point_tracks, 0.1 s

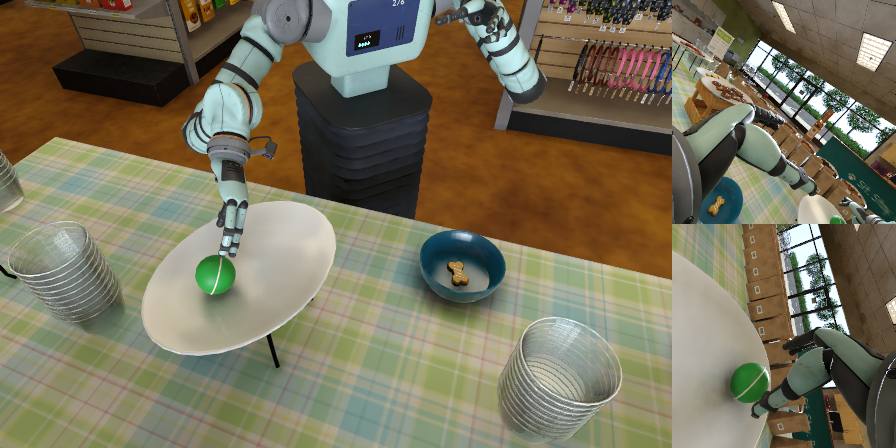R -172 18 655, -31 89 34, 36 44 -82, 81, tips 13 -9 104, 18 85 105, 3 87 105. L 216 -332 711, -73 53 -42, -67 -46 58, 81, tips 13 10 103, 18 -89 104, 3 -89 105. Camera 723, -3 -70 -71
0: (242.6, 161.7, 0.614)
1: (219.5, 220.2, 0.696)
2: (229.0, 250.5, 0.613)
3: (0.013, -0.009, 0.104)
4: (0.018, 0.085, 0.105)
5: (0.003, 0.087, 0.105)
10: (504.0, 2.9, 0.762)
11: (439.3, 19.8, 0.740)
12: (490.1, 31.3, 0.682)
13: (0.013, 0.010, 0.103)
14: (0.018, -0.089, 0.104)
15: (0.003, -0.089, 0.105)

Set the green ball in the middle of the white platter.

0: (242.6, 162.5, 0.615)
1: (219.5, 220.9, 0.697)
2: (229.0, 251.2, 0.614)
4: (0.018, 0.087, 0.105)
5: (0.003, 0.088, 0.105)
10: (504.1, 3.0, 0.762)
11: (439.3, 19.7, 0.740)
12: (490.2, 31.3, 0.682)
